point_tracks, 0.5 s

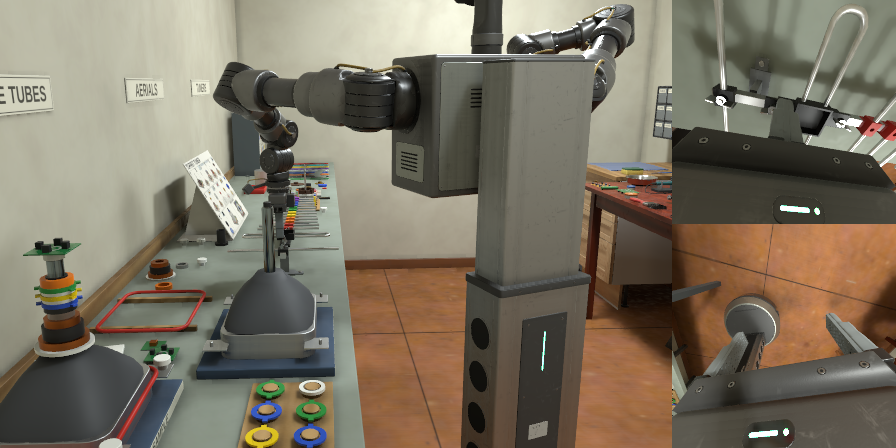R 519 -207 1731, 2 97 23, 88 -13 45, 110. L -159 27 1694, 2 97 23, -2 -23 97, 0. Base. Camera 516, -2 -97 -23
0: (516.5, 109.4, 1.703)
1: (497.3, 153.2, 1.702)
2: (530.8, 150.0, 1.761)
10: (277.2, 190.6, 1.667)
11: (279.2, 231.5, 1.703)
12: (278.7, 233.2, 1.684)
base: (0.000, 0.000, 0.000)

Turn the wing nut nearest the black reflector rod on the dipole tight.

0: (516.4, 109.4, 1.703)
1: (497.2, 153.2, 1.702)
2: (530.8, 149.9, 1.760)
10: (288.2, 191.1, 1.658)
11: (289.9, 232.1, 1.696)
12: (289.5, 233.9, 1.676)
